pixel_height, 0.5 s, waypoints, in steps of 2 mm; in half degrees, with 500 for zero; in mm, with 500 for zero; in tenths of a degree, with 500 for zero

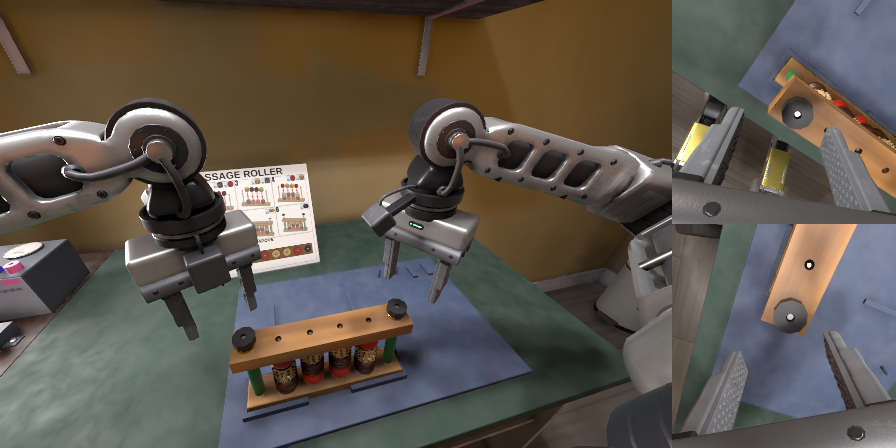R 111 256 269, 0 100 0, -75 0 66, 60. L -143 252 208, 0 100 0, 80 0 60, 60. Base. Camera 1218, 0 51 86, 100 0 0

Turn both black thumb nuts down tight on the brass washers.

R442258497500500500500 L174300499500500500500 B500500500
